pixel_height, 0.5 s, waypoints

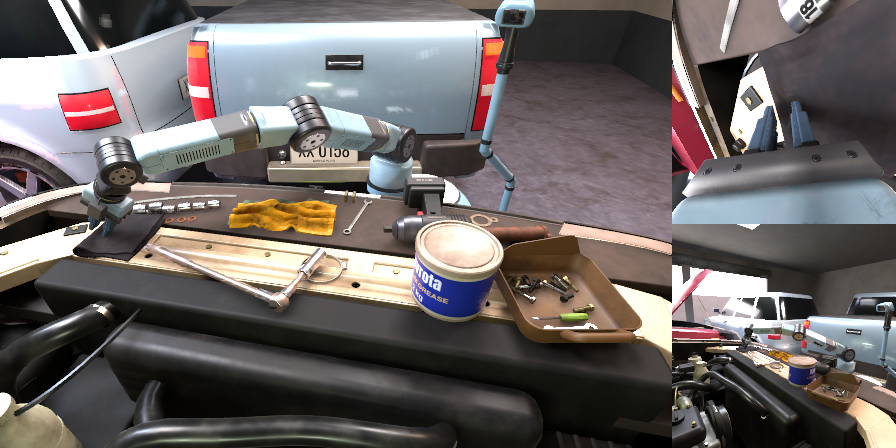R -583 534 734, -54 84 11, 82 55 -16, 23. Camera 562, -1 59 81, 100 1 0

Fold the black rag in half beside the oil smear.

R090219046504500516501
